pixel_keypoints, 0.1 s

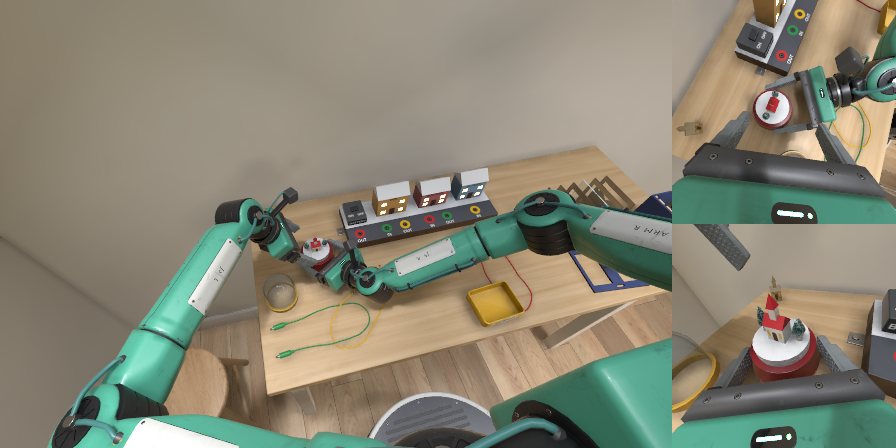R -48 85 926, -67 -28 69, 68 -59 43, 96. L -82 50 819, 50 29 82, 44 73 -53, 98. Base. Camera 817, -1 -59 -81

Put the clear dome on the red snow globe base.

R512569500468563502495526498 L433515480471567489449514488 B500500500
